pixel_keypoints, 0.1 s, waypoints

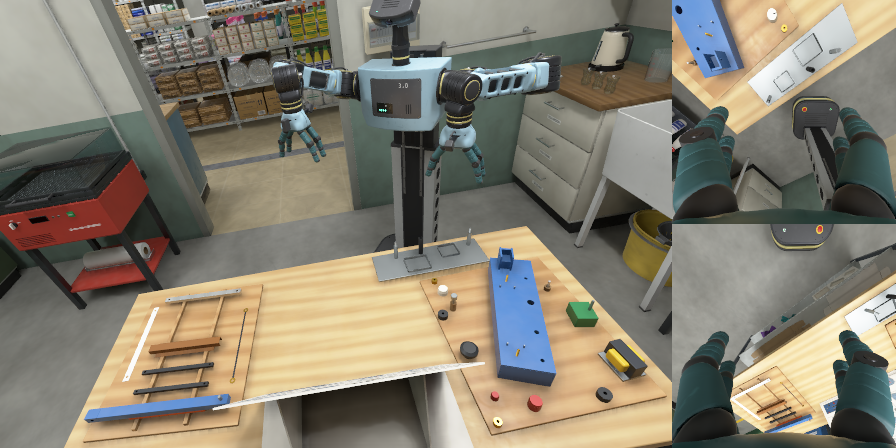R -105 -220 1052, 14 79 60, 85 21 -48, 112, tips 19 -66 131, 19 66 131, -19 66 131, -19 -66 131. L 320 -140 914, 14 79 60, -86 -21 48, 112, tips 19 66 131, 19 -66 131, -19 -66 131, -19 66 131. Base. Camera 770, -14 -79 -60

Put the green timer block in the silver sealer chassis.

R457336501 L620358500593416500643426500 B489558437
